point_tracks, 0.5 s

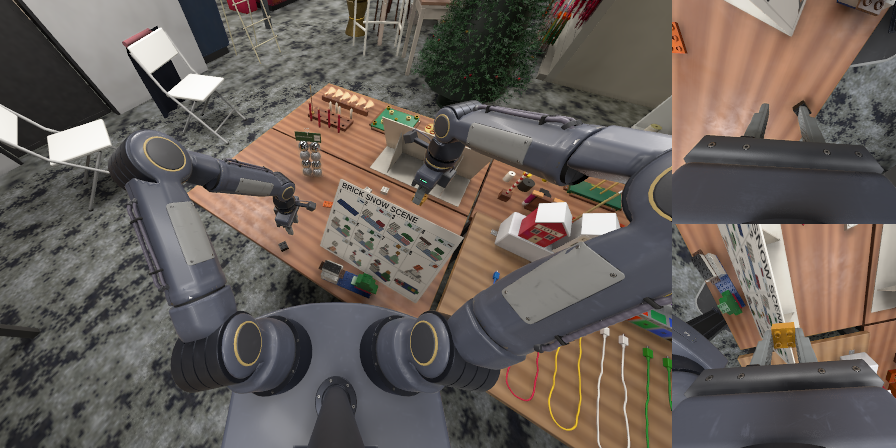R 236 -78 621, 0 52 85, 66 -64 39, 30. L -162 8 846, 1 53 85, -24 82 -51, 42. Base. Head 0 58. Camera 835, 0 -53 -85
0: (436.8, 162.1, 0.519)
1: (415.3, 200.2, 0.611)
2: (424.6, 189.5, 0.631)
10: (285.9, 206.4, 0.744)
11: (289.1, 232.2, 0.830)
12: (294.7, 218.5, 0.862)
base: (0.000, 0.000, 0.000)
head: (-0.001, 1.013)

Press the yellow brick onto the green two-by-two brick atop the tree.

0: (407.5, 197.6, 0.489)
1: (393.2, 228.6, 0.587)
2: (396.7, 223.3, 0.595)
10: (285.9, 206.4, 0.744)
11: (289.2, 232.1, 0.830)
12: (294.8, 218.5, 0.862)
head: (0.000, 1.011)
